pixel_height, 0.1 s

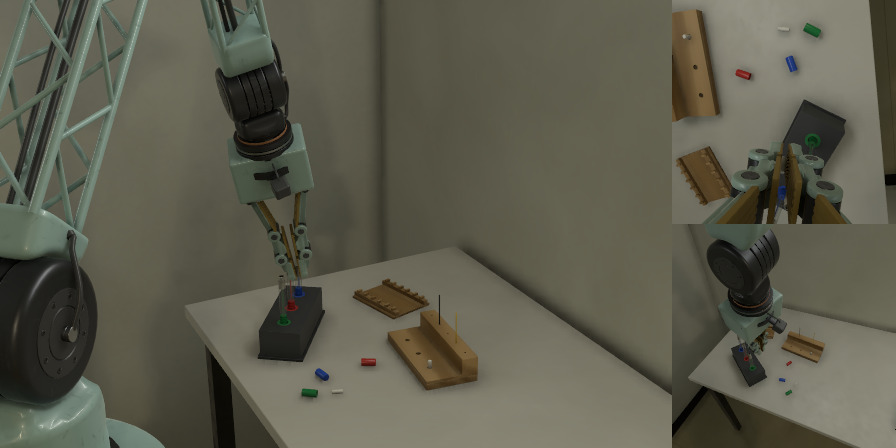R -87 718 1576, 14 96 25, -98 17 -9, 5. Base. Camera 895, -1 38 92, 100 3 0

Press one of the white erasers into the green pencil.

R288259182517493506495 B500500500
